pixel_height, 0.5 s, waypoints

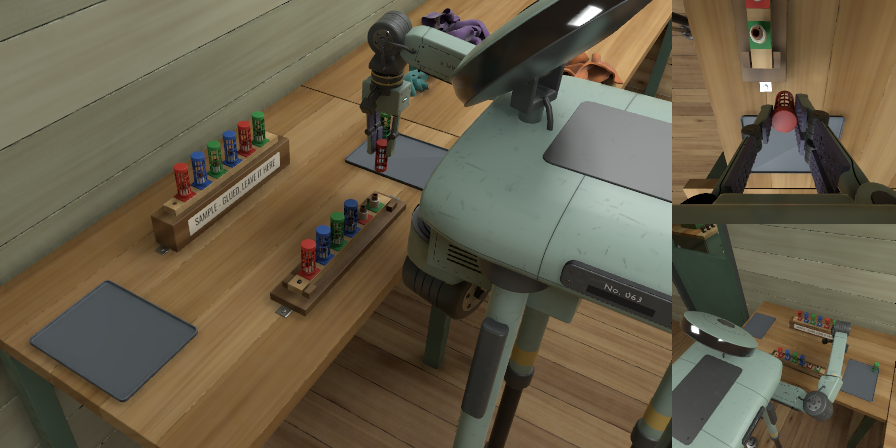R 107 752 1185, 0 100 1, -84 0 54, 25. Base. Camera 882, 1 63 77, 100 -1 0

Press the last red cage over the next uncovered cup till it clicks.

R367165150499500500491 B500500500
